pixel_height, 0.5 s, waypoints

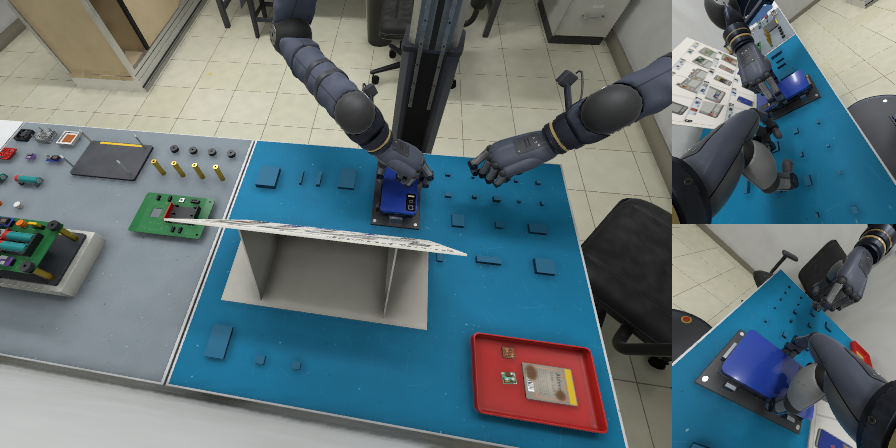R 116 600 450, -1 100 -3, 99 0 -15, 74, tips 15 3 125, 24 91 125, 6 92 125, -10 42 56, -22 42 51. L 303 564 429, 0 100 7, 100 0 1, 22, tips 17 -21 106, 17 -72 108, 6 -44 74, -10 -40 66, -21 -39 60. Base. Camera 649, -5 87 49, 100 5 0

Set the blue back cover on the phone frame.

R398184035500500500486t501518500i499489500m500493500r500500500l500500500 L490174085500500500499t500500500i500500500m500500500r500500500l500500499 B500500500
